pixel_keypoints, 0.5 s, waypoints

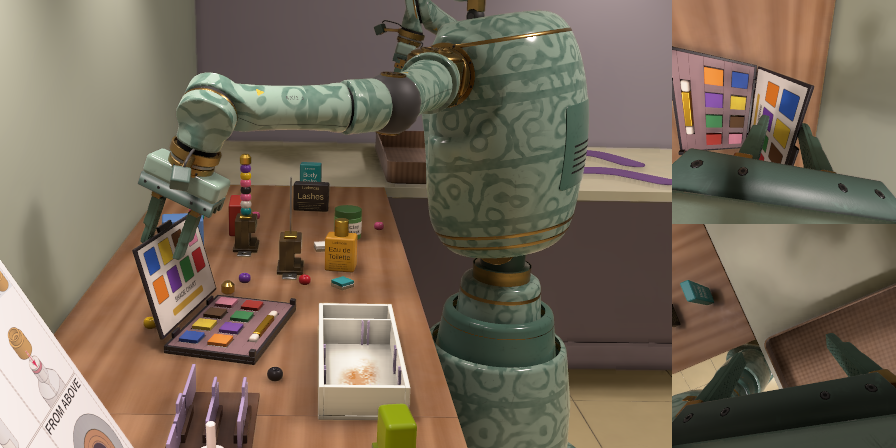R 152 -353 2120, -28 91 31, 16 -28 95, 110. L -243 26 1150, -37 86 35, -90 -42 11, 41. Base. Camera 499, 2 -96 -28

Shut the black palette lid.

R571230500554302500559293500 L401426486357527487393552487 B500500500
